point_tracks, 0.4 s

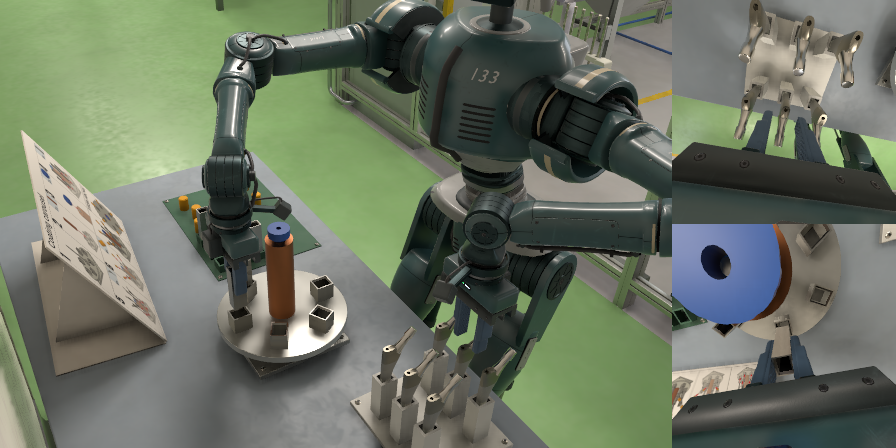R -167 98 1160, -1 82 58, 50 50 -70, 19. L 201 167 1034, -2 82 57, -51 -49 70, 33. Base. Camera 895, 1 -82 -57
0: (230.2, 223.2, 1.090)
1: (231.2, 275.0, 1.173)
2: (240.6, 288.2, 1.146)
10: (480.1, 271.6, 0.966)
11: (458.1, 324.0, 1.053)
12: (481.0, 345.3, 1.016)
base: (0.000, 0.000, 0.000)

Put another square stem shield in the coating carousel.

0: (230.4, 224.9, 1.093)
1: (233.5, 279.8, 1.169)
2: (238.3, 286.6, 1.155)
10: (480.2, 271.6, 0.967)
11: (458.3, 323.9, 1.053)
12: (481.1, 345.2, 1.016)
